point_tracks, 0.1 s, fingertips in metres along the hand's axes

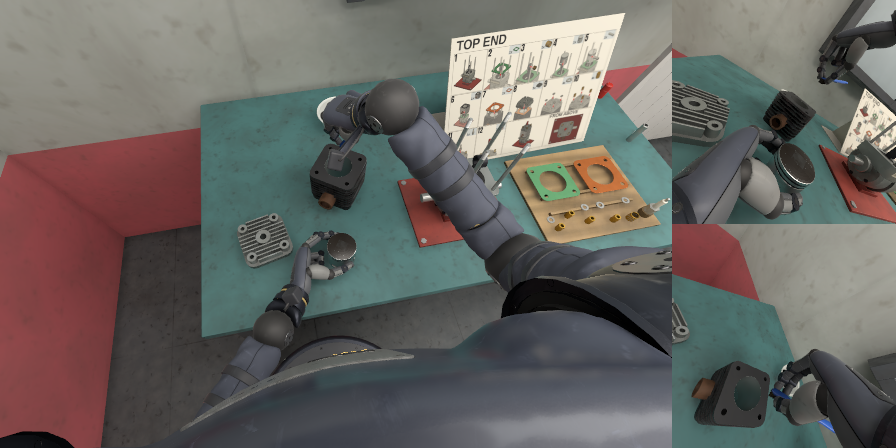R 19 -171 651, 14 23 96, -73 -64 26, 6, tips 14 38 124, 24 58 125, 6 59 125, -10 43 56, -22 42 51. L 10 60 704, 85 -22 48, 44 80 -41, 56, tips 15 -11 124, 24 -81 125, 6 -82 125, -10 -43 56, -22 -42 51. Base. Head -16 63. Camera 686, 0 -45 -89
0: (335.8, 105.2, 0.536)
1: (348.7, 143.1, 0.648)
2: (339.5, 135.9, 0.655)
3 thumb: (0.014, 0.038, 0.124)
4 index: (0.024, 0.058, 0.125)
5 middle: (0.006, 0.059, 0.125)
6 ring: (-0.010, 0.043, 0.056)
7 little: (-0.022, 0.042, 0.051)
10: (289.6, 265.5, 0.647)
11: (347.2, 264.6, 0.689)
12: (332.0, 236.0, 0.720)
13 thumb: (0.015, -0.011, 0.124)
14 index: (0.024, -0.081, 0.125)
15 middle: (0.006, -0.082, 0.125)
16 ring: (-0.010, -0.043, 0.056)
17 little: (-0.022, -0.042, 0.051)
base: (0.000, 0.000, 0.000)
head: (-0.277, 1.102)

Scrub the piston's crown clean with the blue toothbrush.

0: (342.8, 130.1, 0.514)
1: (349.9, 167.0, 0.627)
2: (342.3, 161.1, 0.632)
3 thumb: (0.017, 0.057, 0.116)
4 index: (0.022, 0.048, 0.121)
5 middle: (0.006, 0.050, 0.121)
6 ring: (-0.011, 0.043, 0.055)
10: (289.6, 265.7, 0.647)
11: (345.7, 261.8, 0.692)
12: (333.3, 238.7, 0.716)
13 thumb: (0.017, -0.043, 0.117)
14 index: (0.023, -0.064, 0.122)
15 middle: (0.005, -0.064, 0.121)
head: (-0.278, 1.102)
